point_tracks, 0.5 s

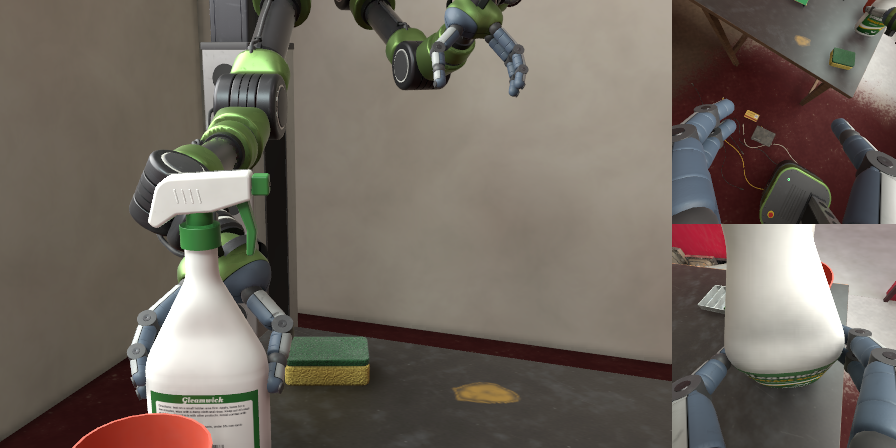R -110 133 591, 0 75 -66, -100 0 0, 95, tips 0 -56 145, 12 56 147, -12 57 146. L 216 -217 1020, 0 94 -33, -99 -4 -11, 102, tips 0 60 146, 12 -59 147, -12 -59 147. Camera 364, 0 -97 -25
0: (224.2, 267.0, 0.671)
1: (274.9, 375.4, 0.591)
2: (143.2, 374.9, 0.591)
3: (0.000, -0.056, 0.145)
4: (0.012, 0.056, 0.147)
5: (-0.012, 0.057, 0.146)
10: (472.3, 13.2, 1.060)
11: (438.0, 76.9, 1.014)
12: (516.3, 82.3, 1.027)
13: (0.000, 0.060, 0.146)
14: (0.012, -0.059, 0.147)
15: (-0.012, -0.059, 0.147)

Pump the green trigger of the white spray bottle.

0: (246.7, 184.5, 0.696)
1: (295.3, 276.3, 0.619)
2: (185.0, 278.1, 0.614)
3: (0.000, -0.029, 0.145)
4: (0.012, 0.034, 0.147)
5: (-0.012, 0.033, 0.147)
10: (468.9, 12.3, 1.058)
11: (435.4, 75.4, 1.009)
12: (513.7, 80.9, 1.025)
14: (0.012, -0.060, 0.147)
15: (-0.012, -0.060, 0.147)
